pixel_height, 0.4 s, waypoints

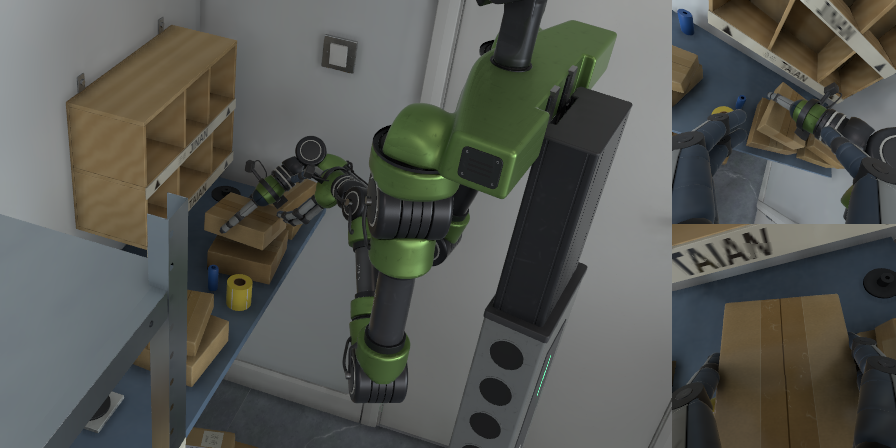R -102 1191 1693, -57 80 19, 40 7 91, 126, tips 0 -74 144, 12 69 147, -12 74 145. L 16 1046 1570, -71 57 41, 16 -44 88, 82, tips 0 50 146, 12 -49 147, -12 -49 147. Base. Camera 1320, 6 57 82, 99 -11 0

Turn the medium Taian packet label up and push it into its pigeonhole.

R243209160455518497487t500530506i500468504m500480506 L291196274500500500501t500500500i500500500m500500500 B500500500
